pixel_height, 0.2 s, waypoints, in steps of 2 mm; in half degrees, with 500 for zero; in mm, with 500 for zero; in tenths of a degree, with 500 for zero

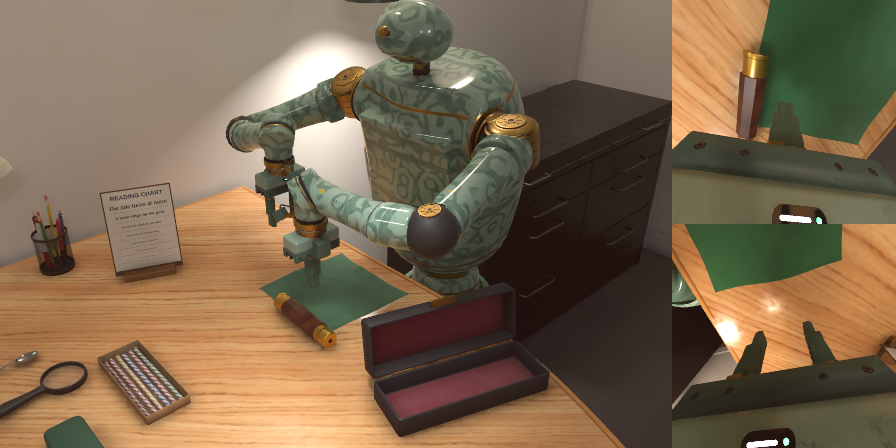R -142 715 1389, 0 100 0, -78 0 -63, 50. L -67 759 1180, -1 100 0, 78 0 62, 0. Base. Camera 1584, -1 47 88, 100 3 0

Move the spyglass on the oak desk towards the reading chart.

R282216435 L308287412500498500540 B500500500
